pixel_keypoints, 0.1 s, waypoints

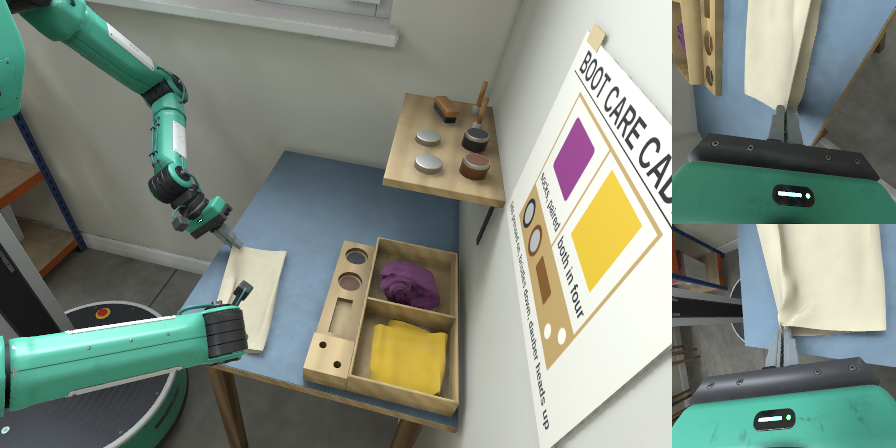R -255 232 778, -39 32 86, 89 38 26, 2. L -247 50 976, 60 68 42, -79 42 44, 2. Base. Camera 731, 7 -74 -66

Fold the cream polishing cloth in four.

R378669499362670497379677501 L364479500395532503405524497 B500500500
